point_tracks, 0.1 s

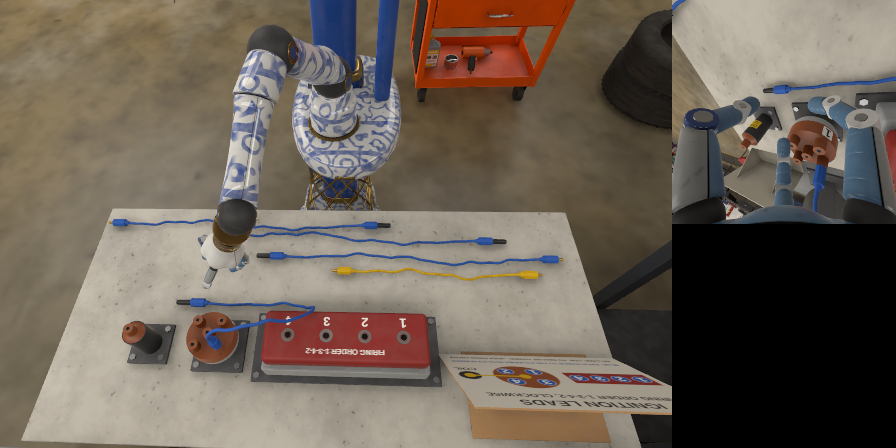R -285 106 937, -39 48 78, 63 76 -15, 63, tips 0 -39 147, 34 20 146, -34 19 146. Base. Camera 1014, -3 -52 -85
0: (223.7, 245.5, 0.843)
1: (204.9, 254.0, 0.944)
2: (225.3, 281.1, 0.931)
3: (0.000, -0.039, 0.147)
4: (0.034, 0.020, 0.146)
5: (-0.034, 0.019, 0.146)
base: (0.000, 0.000, 0.000)

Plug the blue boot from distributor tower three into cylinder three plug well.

0: (226.7, 247.1, 0.865)
1: (203.0, 255.7, 0.958)
2: (226.9, 279.7, 0.956)
3: (0.000, -0.040, 0.147)
